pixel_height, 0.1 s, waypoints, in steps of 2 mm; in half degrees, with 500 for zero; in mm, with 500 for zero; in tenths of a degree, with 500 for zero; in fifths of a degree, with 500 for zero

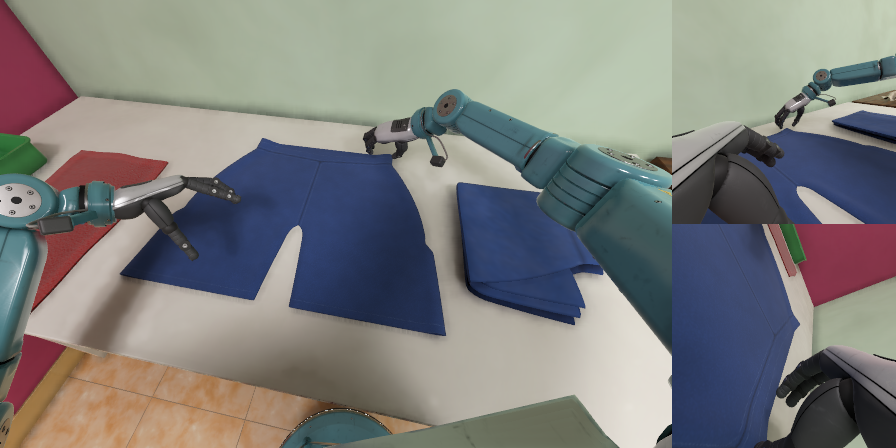R 127 447 595, -2 90 43, -96 -14 24, 50, tips 15 15 124, 21 79 126, 4 80 125. L -211 362 283, 66 73 -16, -46 22 -86, 96, tips 15 12 123, 21 -106 124, 4 -106 125. Base. Head -10 52. Camera 1289, 0 79 62, 100 0 0

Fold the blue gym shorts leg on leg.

R382151421t500500500i500499500m500500500 L285214472515533501500 B500500500 E503500
